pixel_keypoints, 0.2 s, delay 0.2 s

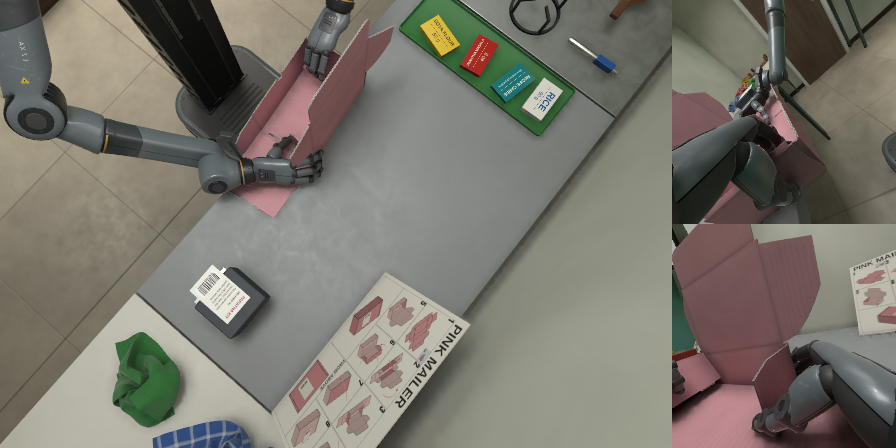R -81 -183 1025, 57 -55 61, 82 45 -36, 71, tips 30 5 125, 28 94 124, 6 90 125, -17 100 120. L -34 -409 1032, 4 29 96, 53 -82 22, 43, tips 17 -19 124, 26 -79 125, 6 -79 125, -16 -90 121. Base. Camera 1011, 1 -13 -99

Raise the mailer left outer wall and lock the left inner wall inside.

R435423513454381511478398516t490527498i499481501m500500500r501492501 L476207512498250499487274505t500496499i500506499m500504499r500501500 B500500500
